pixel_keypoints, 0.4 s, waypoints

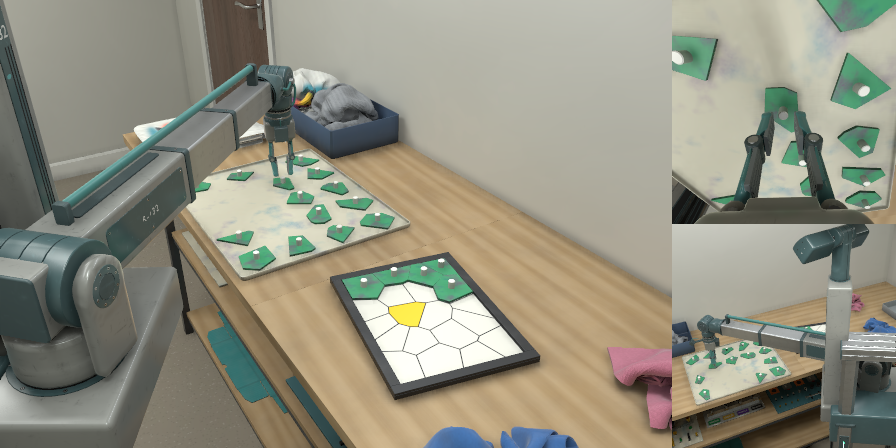R -135 -140 1639, 3 86 50, 98 -13 17, 24. Base. Camera 743, -3 -87 -50

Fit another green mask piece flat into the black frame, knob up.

R442360506437428506455424506 B500500500
